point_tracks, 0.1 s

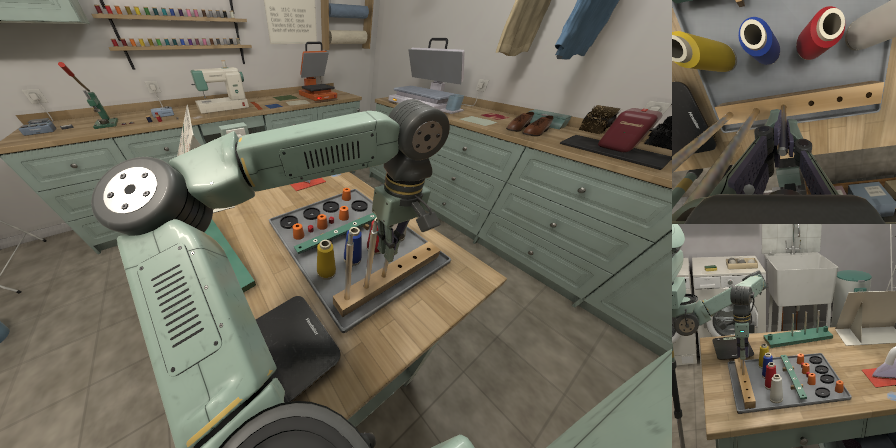R 115 52 480, 0 77 64, 91 -26 31, 6. Base. Head -24 40. Camera 1358, 0 -77 -64
0: (398.8, 200.8, 0.403)
1: (383.6, 249.2, 0.476)
2: (393.9, 245.6, 0.484)
base: (0.000, 0.000, 0.000)
head: (-0.416, 0.697)

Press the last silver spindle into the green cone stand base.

0: (396.8, 170.3, 0.374)
1: (382.1, 226.4, 0.448)
2: (390.7, 223.8, 0.454)
head: (-0.414, 0.696)
